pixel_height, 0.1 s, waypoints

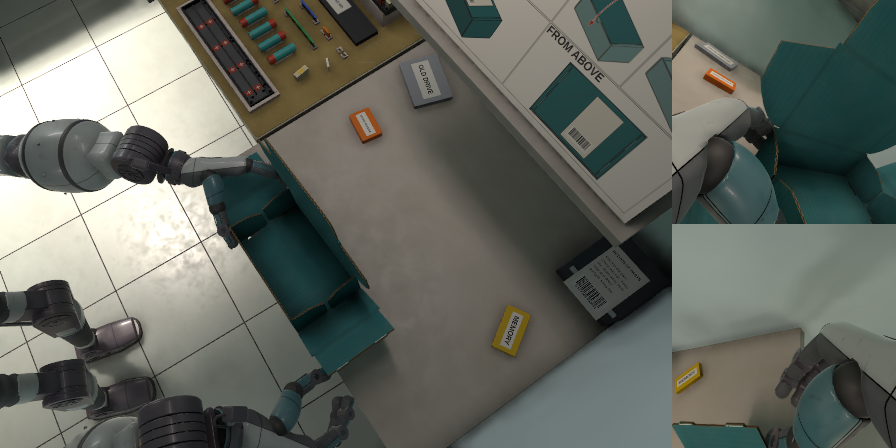R -61 844 23, 52 55 65, 49 43 -76, 35, tips 21 31 153, 30 86 154, 6 86 155. L -194 891 329, 55 35 -76, -81 1 -58, 119, tips 23 9 152, 30 -141 146, 7 -140 150. Base. Camera 934, -6 94 33, 100 6 0

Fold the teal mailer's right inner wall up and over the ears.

R331390090500499501501t501499500i499501500m500500500 L261218040500503501495t496469502i500511504m500520503 B500500500
